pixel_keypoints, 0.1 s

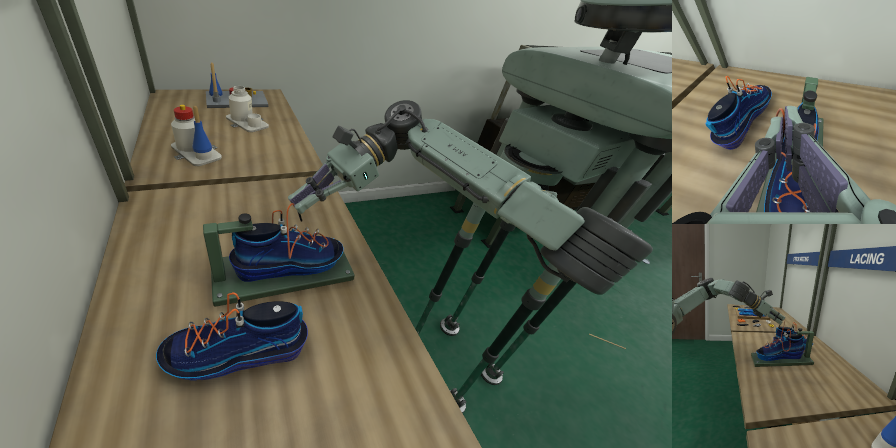R -63 -40 606, -79 61 -6, -51 -60 62, 2. Base. Camera 577, 10 -77 -64

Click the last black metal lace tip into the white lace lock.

R512426541460472513456464504 B500500500
